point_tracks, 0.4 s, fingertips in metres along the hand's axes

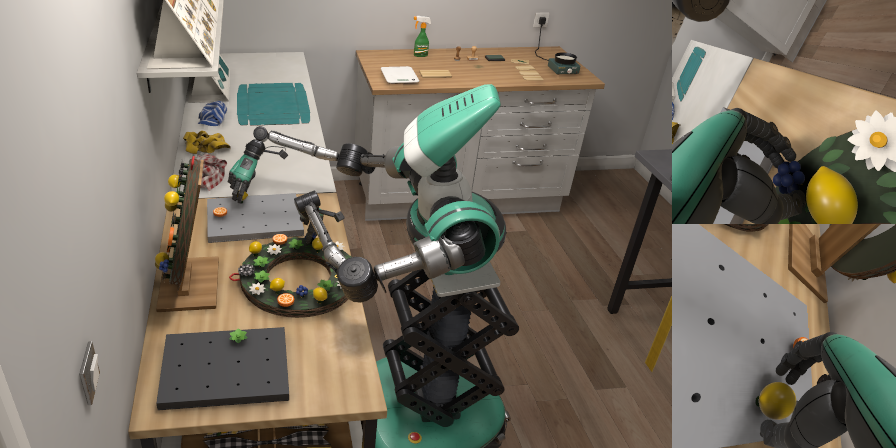R -334 -106 2317, -29 75 60, -30 53 -80, 48, tips 15 15 124, 23 80 126, 7 77 126, -10 40 66, -21 39 59. L -80 37 2129, -20 78 59, -29 53 -80, 30, tips 15 -21 124, 24 -66 125, 6 -67 125, -10 -43 56, -22 -42 51. Base. Camera 1271, 2 -83 -56
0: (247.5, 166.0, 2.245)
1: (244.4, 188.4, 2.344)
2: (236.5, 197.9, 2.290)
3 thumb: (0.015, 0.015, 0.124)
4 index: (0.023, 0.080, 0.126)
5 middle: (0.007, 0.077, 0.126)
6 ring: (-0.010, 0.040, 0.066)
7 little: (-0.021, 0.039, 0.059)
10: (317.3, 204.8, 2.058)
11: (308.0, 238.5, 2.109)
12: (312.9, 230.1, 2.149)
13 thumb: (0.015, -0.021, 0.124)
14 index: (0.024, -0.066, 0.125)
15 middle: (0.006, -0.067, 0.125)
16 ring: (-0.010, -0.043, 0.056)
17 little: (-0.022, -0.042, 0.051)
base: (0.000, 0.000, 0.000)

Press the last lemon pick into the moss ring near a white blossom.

0: (247.1, 166.3, 2.246)
1: (242.3, 190.8, 2.334)
2: (237.8, 196.1, 2.303)
3 thumb: (0.015, 0.025, 0.124)
4 index: (0.023, 0.067, 0.125)
5 middle: (0.007, 0.069, 0.125)
6 ring: (-0.010, 0.041, 0.065)
7 little: (-0.021, 0.039, 0.060)
10: (316.8, 203.8, 2.057)
11: (307.5, 238.0, 2.106)
12: (312.8, 228.9, 2.149)
13 thumb: (0.015, -0.019, 0.124)
14 index: (0.024, -0.069, 0.125)
15 middle: (0.006, -0.070, 0.125)
